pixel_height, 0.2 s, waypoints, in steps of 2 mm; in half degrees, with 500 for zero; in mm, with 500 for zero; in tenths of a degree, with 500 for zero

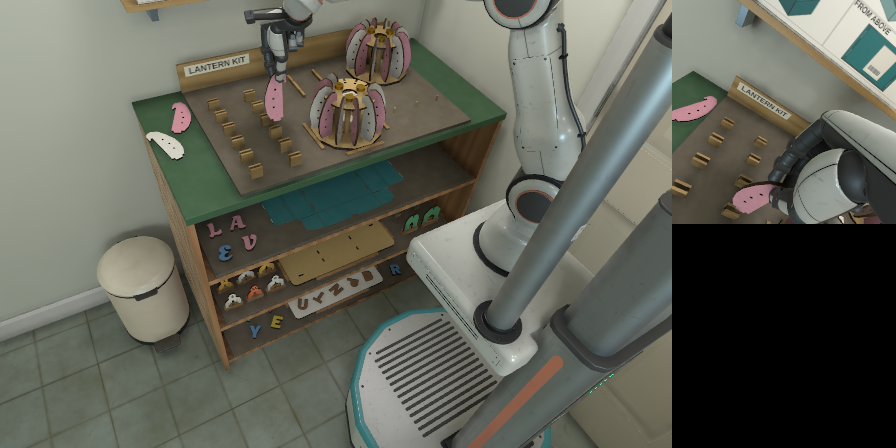R -103 638 1044, 0 100 -1, -39 1 92, 0, tips 22 56 176, 34 77 178, 9 77 178, -15 61 80, -31 59 73. Base. Camera 1699, 5 75 65, 100 -7 0

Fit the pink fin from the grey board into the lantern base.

R283062535498525498500t504533485i496483493m499483491r500500499l501500500
